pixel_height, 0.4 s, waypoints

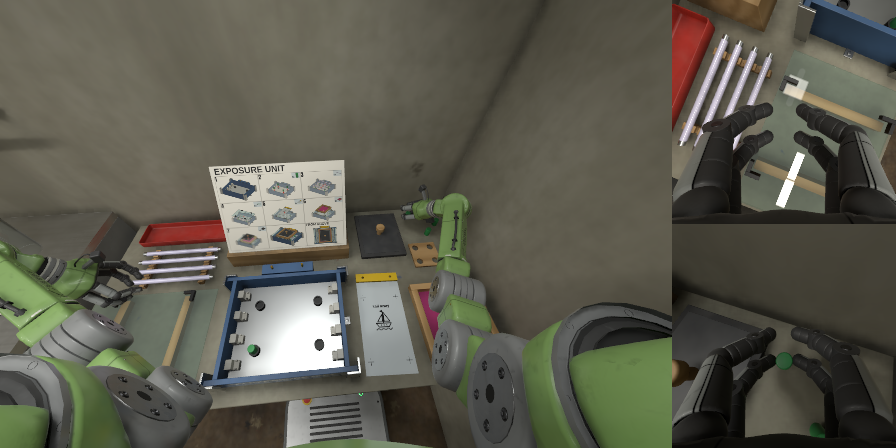R 300 693 637, -30 72 63, 90 0 44, 16, tips 18 -16 146, 18 16 147, -18 17 147, -18 -17 147. L -570 597 258, 38 91 18, 43 0 -90, 25, tips 18 21 146, 18 -20 146, -18 -20 146, -18 20 146. Base. Camera 767, 0 78 63, 100 0 0

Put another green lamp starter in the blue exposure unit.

R398213114500484500501t500500500i500500500m500498499r500502499 L131285170500500500501t500500500i500500500m500500500r500500500 B500500500
